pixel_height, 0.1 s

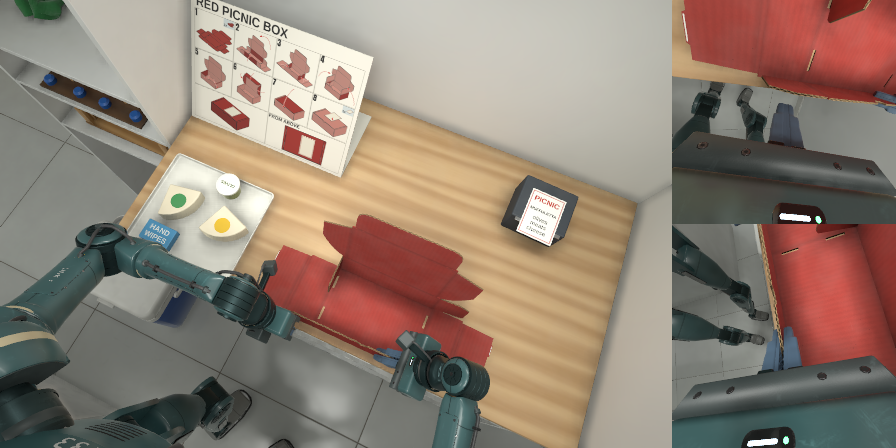R 93 927 50, -57 79 22, 42 5 91, 3. L -100 916 102, 31 94 -13, 86 -34 -38, 0. Base. Camera 967, 0 94 34, 100 0 0

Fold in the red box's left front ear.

R380355037500499500497 L292315041 B500500500
